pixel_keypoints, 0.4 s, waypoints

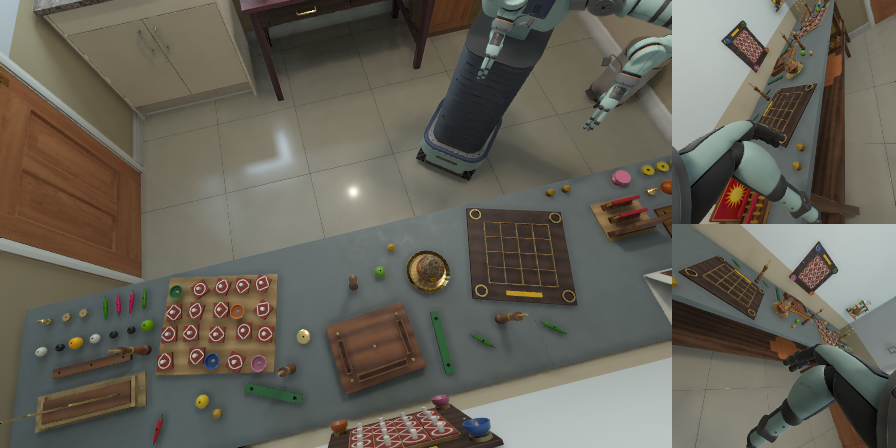R 538 -562 1135, 7 34 94, -48 83 -27, 81, tips 13 -10 103, 19 89 104, 5 90 105. L 880 -369 1088, 7 34 94, 49 -83 27, 81, tips 13 10 103, 20 -89 104, 5 -89 105. Base. Camera 1182, -7 -35 -94

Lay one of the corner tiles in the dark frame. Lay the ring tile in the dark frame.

R662220500t500500500i501500500m501500500 L775302502753326500744354504t500492501i500512501m500509500
